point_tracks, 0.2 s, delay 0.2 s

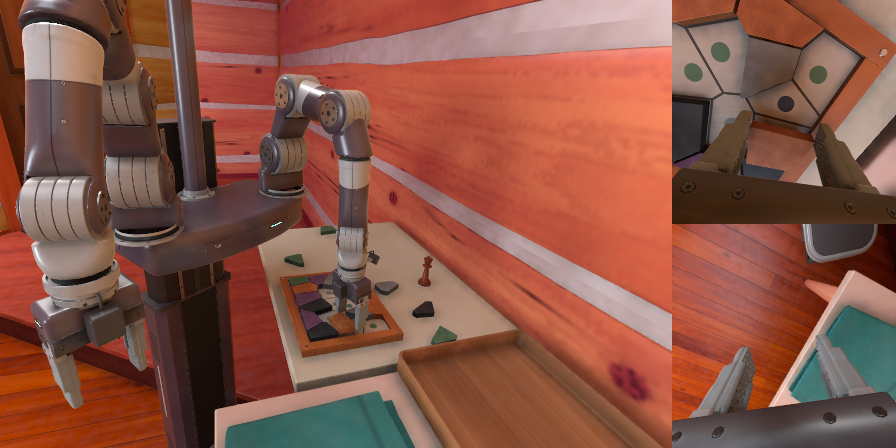R -289 190 455, -6 92 38, 60 -27 75, 65. L 37 233 917, 0 91 42, 60 34 -73, 67. Base. Camera 614, 5 -92 -38
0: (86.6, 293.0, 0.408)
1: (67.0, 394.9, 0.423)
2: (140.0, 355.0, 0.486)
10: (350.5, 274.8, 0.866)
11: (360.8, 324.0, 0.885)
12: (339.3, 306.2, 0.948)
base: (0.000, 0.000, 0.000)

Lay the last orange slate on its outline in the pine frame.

0: (86.9, 293.0, 0.409)
1: (67.2, 394.9, 0.423)
2: (140.1, 355.1, 0.486)
10: (349.9, 280.8, 0.873)
11: (359.0, 328.6, 0.895)
12: (339.7, 312.3, 0.952)
